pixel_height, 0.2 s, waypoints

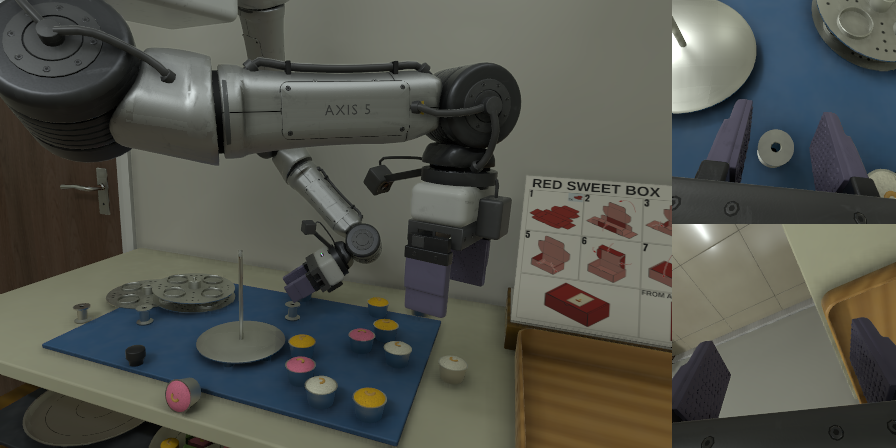R 118 160 437, 0 100 0, 58 0 81, 94. L -77 348 901, -84 53 -14, -16 0 99, 47. Base. Camera 426, 1 23 97, 100 -4 0

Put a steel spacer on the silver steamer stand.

R447283266 L292286078500500499500 B500500500
